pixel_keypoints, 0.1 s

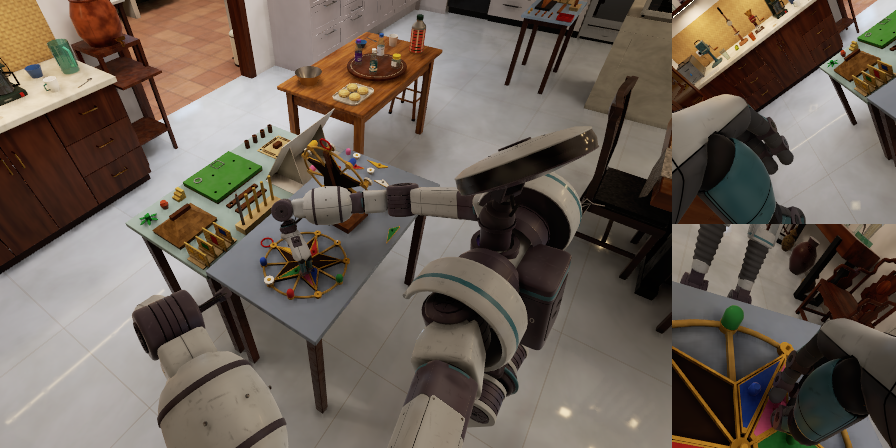R -129 176 1578, 0 73 68, 40 62 -67, 0, tips 22 49 153, 34 72 155, 9 66 154. L -332 238 826, -1 69 73, 79 46 -42, 50, tips 21 -23 153, 34 -93 155, 9 -93 155. Base. Camera 2085, -2 -70 -71

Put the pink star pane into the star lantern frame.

R465534500465560503467570498t500499500i500501500m500501500 L321624500351686499328655502t500500500i500500500m500500500 B500500500
